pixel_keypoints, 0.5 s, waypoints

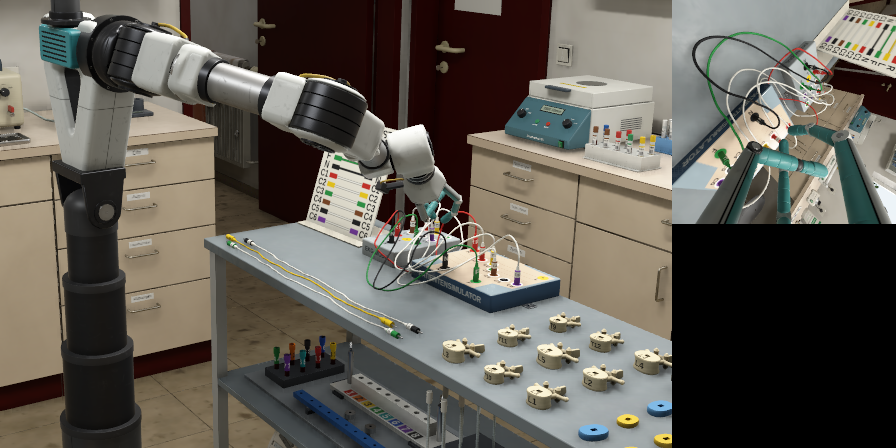R 211 -8 2194, 24 45 86, 44 -84 32, 40, tips 0 53 154, 11 7 199, -12 6 199. Base. Camera 763, 2 -96 -28

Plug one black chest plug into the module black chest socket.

R541409536540484523566462522i501500500m500501499 B500500500
